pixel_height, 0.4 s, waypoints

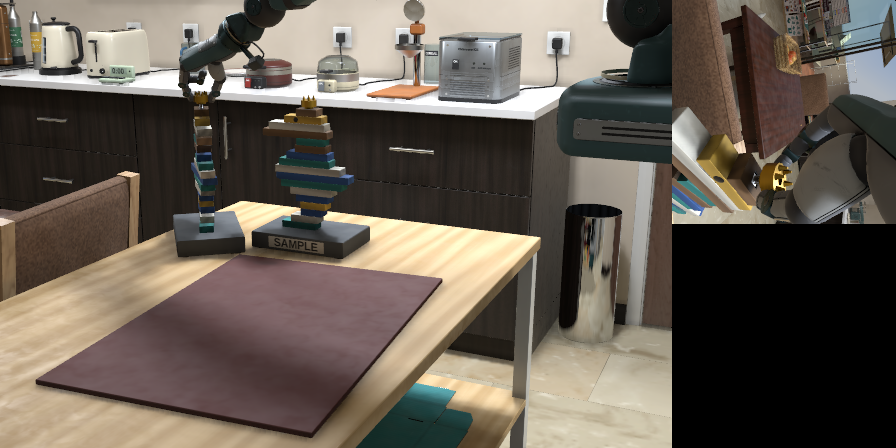R -263 231 1725, -11 84 53, -99 -10 -6, 12, tips 14 28 124, 15 65 125, 7 44 70. Base. Camera 526, 0 27 96, 100 1 0

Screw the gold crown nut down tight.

R200095295440558513488t502514496i502485495m500500495 B500500500
